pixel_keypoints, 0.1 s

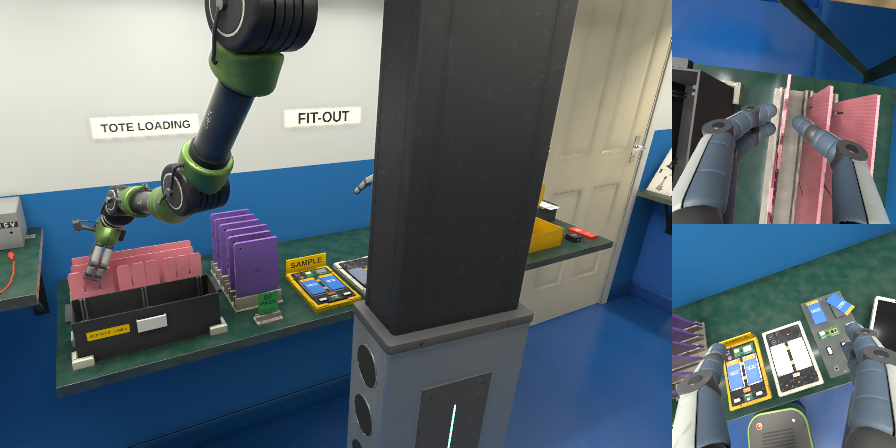R 135 -99 1403, -23 47 85, 96 -1 27, 126, tips 0 -75 146, 12 74 147, -12 74 147. L -636 124 1238, -41 91 10, -50 -32 81, 17, tips 0 18 145, 12 -16 147, -12 -16 147. Base. Camera 1542, 3 -93 -37

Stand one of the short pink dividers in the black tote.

R558414500 L273510501256567504257578499t500500500i500500500m500500500 B500500500
